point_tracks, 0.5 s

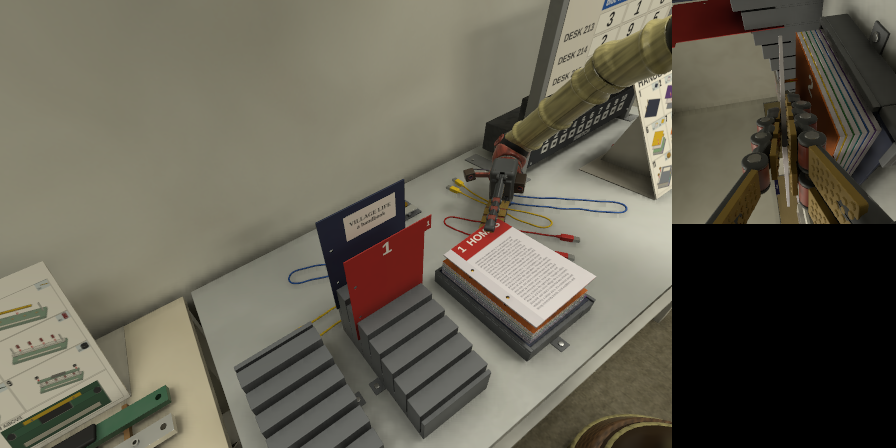R 327 7 726, -44 72 -53, 28 67 69, 3. Base. Camera 630, -15 -74 -65
0: (499.8, 188.1, 0.790)
1: (489.6, 222.4, 0.718)
2: (489.2, 229.7, 0.734)
base: (0.000, 0.000, 0.000)

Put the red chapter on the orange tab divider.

0: (499.4, 191.3, 0.796)
1: (489.0, 226.2, 0.725)
2: (488.7, 232.4, 0.739)
